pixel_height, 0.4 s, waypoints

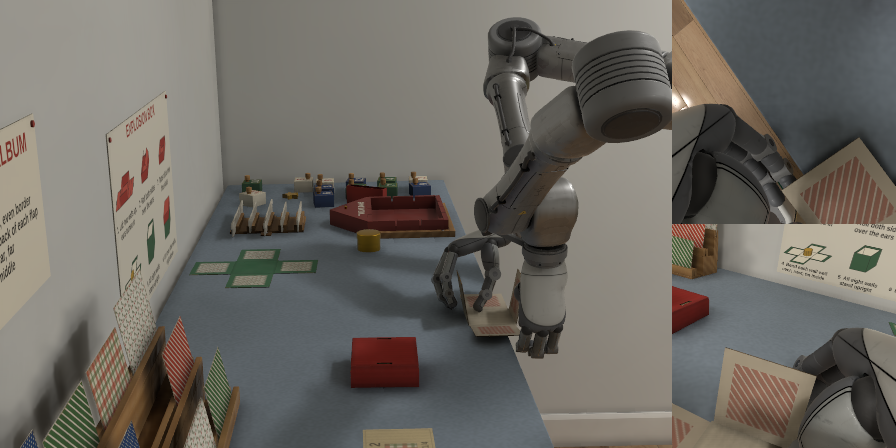R 202 570 1592, -15 89 -42, -99 -16 1, 28, tips 15 30 133, 25 74 135, 7 74 135, -12 75 132. L 280 581 1471, 1 71 70, 0 -70 71, 21, tips 15 -32 134, 25 -70 135, 7 -69 135, -11 -70 131. Base. Camera 591, -1 26 97, 100 3 0

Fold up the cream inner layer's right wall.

R464303015500500501506t499494502 L522309046500500500501t500501500i500500500m500499500 B500500500
